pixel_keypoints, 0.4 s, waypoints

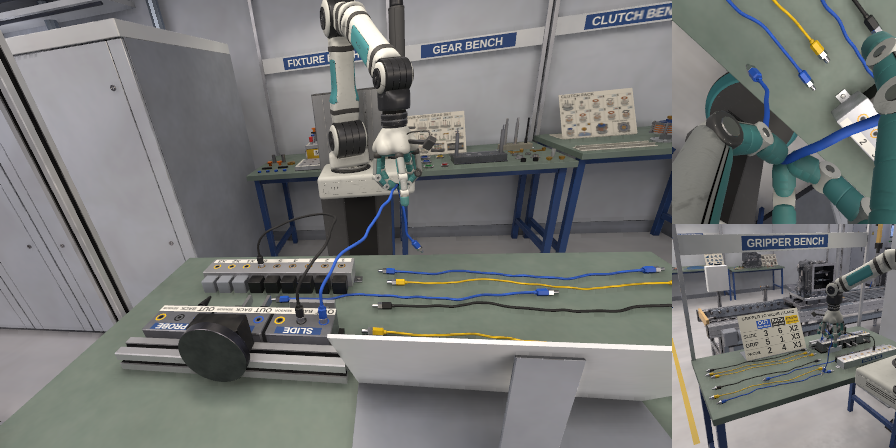R 150 -88 756, 11 91 41, -95 -2 31, 3, tips 0 -9 135, 89 -29 145, 6 7 134, -5 7 135, -89 -29 145. Base. Camera 473, -11 -91 -41

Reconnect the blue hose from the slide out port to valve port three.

R553391527558462526551462523t500515488i500500500m491489490r509488489l500500500 B500500500
